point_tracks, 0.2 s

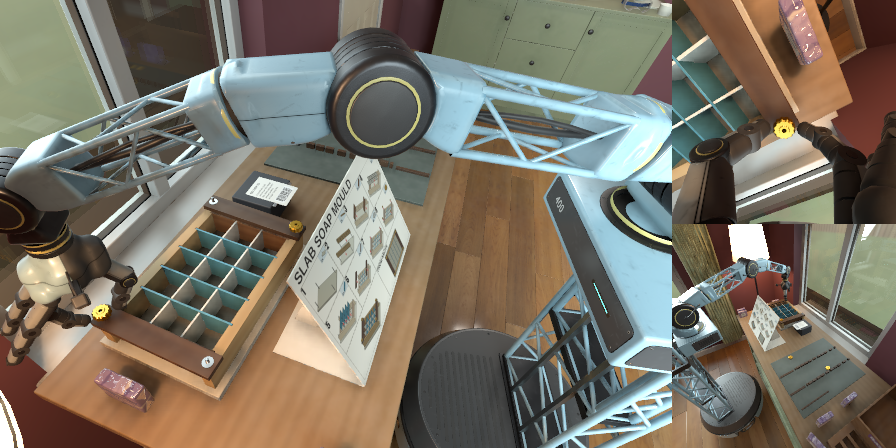R -421 151 669, -6 69 72, -80 39 -45, 36, tips 0 -31 176, 30 125 157, 0 29 179, -30 125 156. Base. Camera 726, 6 -69 -72
0: (68.0, 266.5, 0.582)
1: (114.9, 300.1, 0.681)
2: (80.8, 315.7, 0.656)
3: (0.000, -0.031, 0.176)
4: (0.030, 0.125, 0.157)
5: (0.000, 0.029, 0.179)
6: (-0.030, 0.125, 0.156)
base: (0.000, 0.000, 0.000)

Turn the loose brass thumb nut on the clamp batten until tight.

0: (67.4, 267.0, 0.582)
1: (112.1, 296.7, 0.686)
2: (83.4, 319.6, 0.652)
3: (0.000, -0.030, 0.176)
5: (0.000, 0.028, 0.178)
